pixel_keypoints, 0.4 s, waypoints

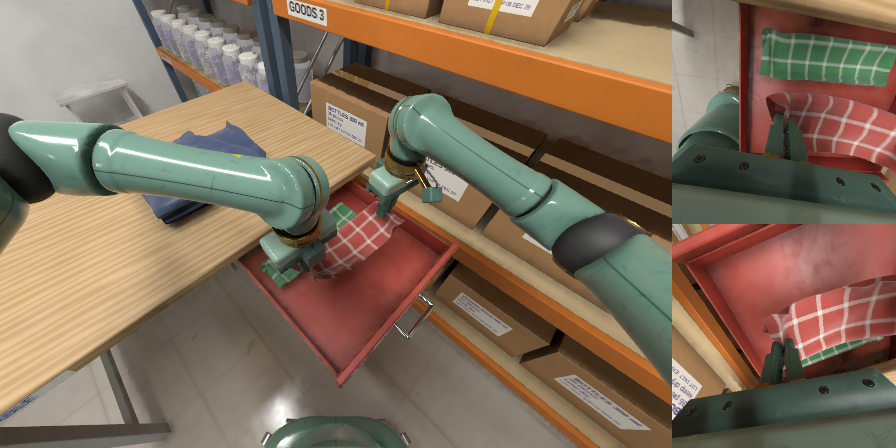R 105 -29 547, -10 60 80, -78 44 -43, 6. L -56 72 471, -1 53 85, 78 -53 34, 4. Base. Head 0 52. Camera 1249, 0 -61 -79

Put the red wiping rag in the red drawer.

R553444640542493614537498620 L473541642480573611473582615 E499500
